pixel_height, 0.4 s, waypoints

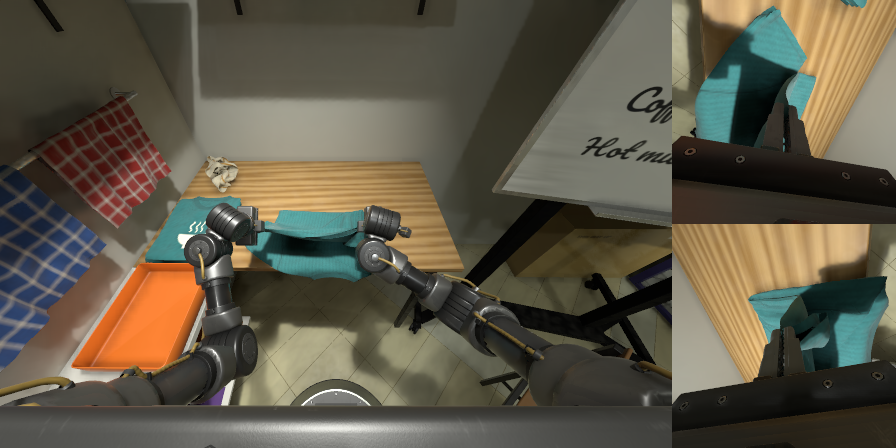R 106 567 475, 0 81 59, 0 59 -81, 3. L -256 567 475, -1 81 59, 0 -59 81, 4. Base. Head 0 49. Camera 734, 0 75 66, 100 0 0

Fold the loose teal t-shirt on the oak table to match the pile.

R367227168500500500498 L258227168500500500496 B500500500
